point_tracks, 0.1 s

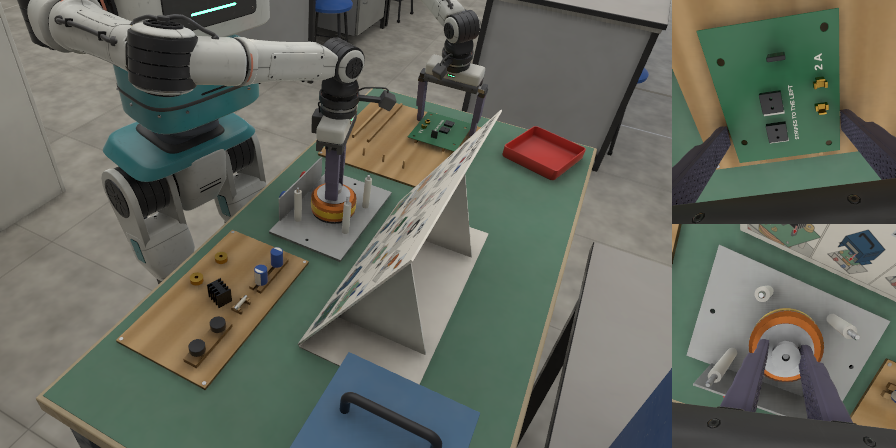R -3 -72 1046, -5 76 65, -23 62 -75, 35. L 279 -258 1350, 3 65 76, -89 -34 32, 128. Base. Camera 686, 5 -76 -65
0: (336.2, 133.0, 0.969)
1: (336.4, 178.4, 1.067)
2: (330.0, 194.5, 1.026)
10: (452.0, 80.8, 1.259)
11: (418.0, 113.3, 1.374)
12: (473.7, 129.4, 1.326)
base: (0.000, 0.000, 0.000)

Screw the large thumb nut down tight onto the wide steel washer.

0: (325.4, 132.3, 0.967)
1: (326.6, 177.6, 1.065)
2: (319.9, 193.6, 1.025)
10: (451.8, 80.5, 1.259)
11: (417.8, 113.1, 1.373)
12: (473.5, 129.2, 1.326)
